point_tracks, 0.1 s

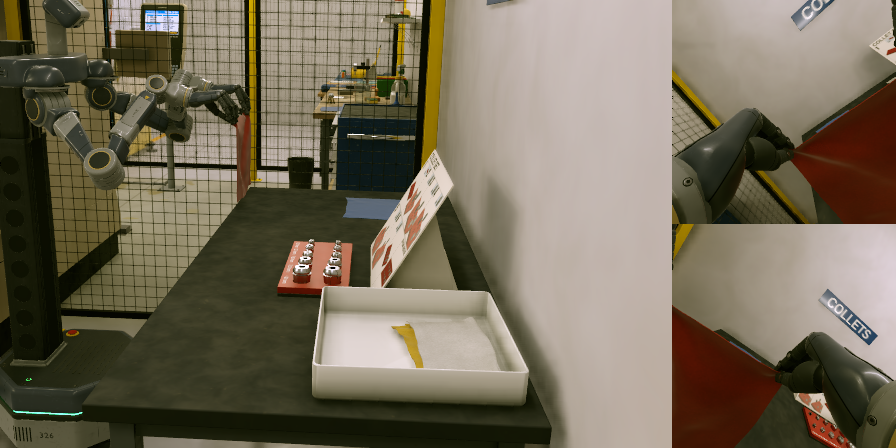R -312 -313 2109, 62 75 23, 79 -60 -15, 0, tips 15 43 125, 23 52 126, 4 50 125, -13 47 122, -27 49 109. L -302 -371 2317, 61 78 14, -78 57 25, 0, tips 16 -42 125, 22 -51 126, 4 -48 126, -13 -47 121, -27 -49 109. Base. Camera 554, 2 -96 -27
0: (205.5, 87.6, 2.081)
1: (229.1, 121.4, 2.110)
2: (234.2, 117.2, 2.107)
3: (0.015, 0.043, 0.125)
4: (0.023, 0.052, 0.126)
5: (0.004, 0.050, 0.125)
6: (-0.013, 0.047, 0.122)
7: (-0.027, 0.049, 0.109)
10: (221.1, 81.9, 2.301)
11: (241.8, 112.9, 2.320)
12: (246.3, 109.3, 2.315)
13: (0.016, -0.042, 0.125)
14: (0.022, -0.051, 0.126)
15: (0.004, -0.048, 0.126)
16: (-0.013, -0.047, 0.121)
17: (-0.027, -0.049, 0.109)
base: (0.000, 0.000, 0.000)

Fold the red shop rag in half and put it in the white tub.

0: (203.0, 78.4, 2.058)
1: (224.5, 114.3, 2.088)
2: (229.9, 110.5, 2.085)
3: (0.017, 0.060, 0.119)
4: (0.021, 0.041, 0.122)
5: (0.004, 0.047, 0.123)
7: (-0.027, 0.050, 0.109)
10: (218.8, 73.6, 2.275)
11: (237.7, 106.4, 2.297)
12: (242.5, 103.0, 2.293)
13: (0.016, -0.058, 0.119)
14: (0.020, -0.041, 0.122)
15: (0.005, -0.043, 0.124)
